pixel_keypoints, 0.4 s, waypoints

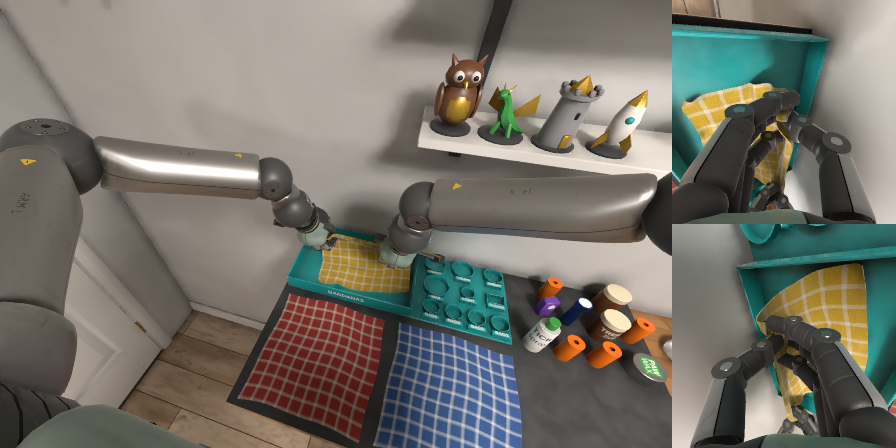R 147 74 737, 7 25 96, -31 93 -22, 0, tips 0 -9 145, 23 -8 143, 0 7 149, -23 -3 145. L -27 35 777, 24 28 93, 22 -95 23, 0, tips 0 5 145, 23 6 143, 0 -11 150, -23 2 145. Base. Camera 651, 0 -72 -69

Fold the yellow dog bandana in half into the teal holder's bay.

R565528498558532500556543501t500515492i500500500m500485494r500496498 L474498500490510500488520501t500484491i500500500m500517493r500503498 B500500500
